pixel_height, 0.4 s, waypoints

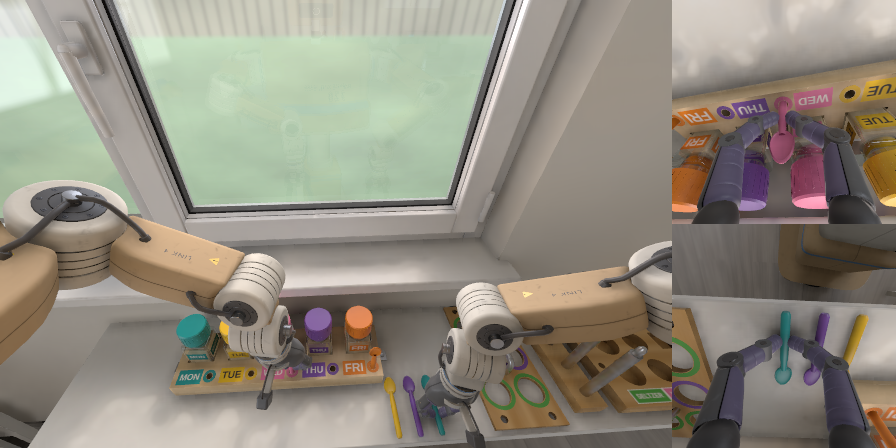R 205 637 201, 1 100 0, -100 1 -6, 5, tips 0 -10 145, 0 11 146. L -97 579 268, 4 97 23, -100 2 9, 5, tips 0 9 145, 0 -13 146. Base. Camera 652, 0 61 79, 100 0 0

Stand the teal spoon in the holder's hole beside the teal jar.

R436400066500500500495t500507497i500490497 L288366082499499499508t500505500i500495500
